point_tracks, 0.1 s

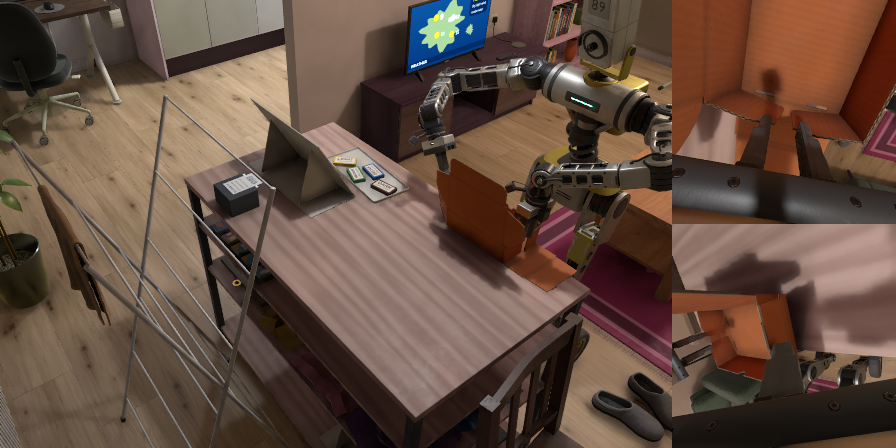R 361 -165 1885, 25 96 9, -49 5 87, 0. L 571 33 1721, -5 81 59, 79 -33 51, 28. Base. Camera 2058, -1 -78 -63
0: (435.9, 137.2, 1.875)
1: (446.5, 172.4, 1.876)
2: (442.5, 173.2, 1.894)
10: (535.1, 200.9, 1.650)
11: (529.6, 231.2, 1.733)
12: (519.7, 236.6, 1.709)
base: (0.000, 0.000, 0.000)

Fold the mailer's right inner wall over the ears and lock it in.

0: (451.7, 137.6, 1.812)
1: (455.8, 174.8, 1.842)
2: (451.3, 174.0, 1.858)
10: (534.3, 204.1, 1.656)
11: (529.5, 233.9, 1.741)
12: (519.2, 239.6, 1.715)
